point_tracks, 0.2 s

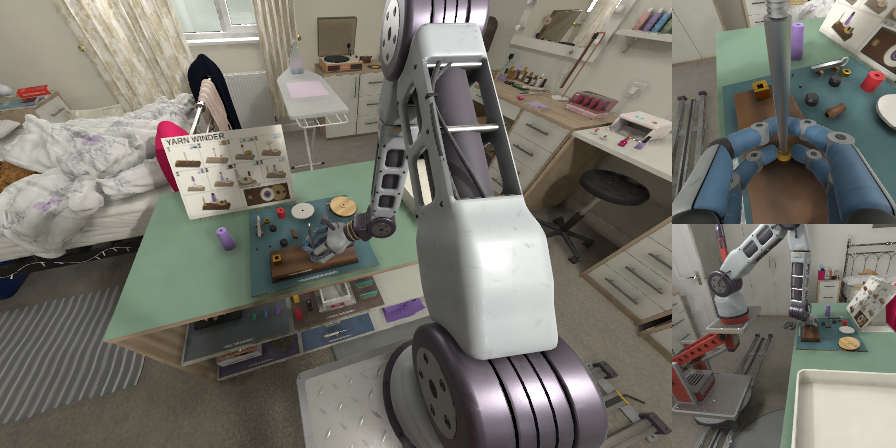R -83 78 709, -80 36 48, 7 -74 67, 0, tips 18 -9 144, 18 5 142, -18 14 146, -18 -15 145. Base. Head -16 47. Camera 1420, 0 -68 -74
0: (339.5, 235.0, 0.652)
1: (308.4, 250.3, 0.702)
2: (309.3, 245.2, 0.716)
3: (0.018, -0.009, 0.144)
4: (0.018, 0.005, 0.142)
5: (-0.018, 0.014, 0.146)
6: (-0.018, -0.015, 0.145)
base: (0.000, 0.000, 0.000)
head: (-0.275, 0.827)

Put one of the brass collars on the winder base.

0: (339.4, 235.6, 0.653)
1: (307.9, 254.0, 0.696)
2: (309.9, 242.9, 0.725)
3: (0.018, -0.025, 0.147)
4: (0.018, 0.015, 0.146)
5: (-0.018, 0.019, 0.145)
6: (-0.018, -0.020, 0.144)
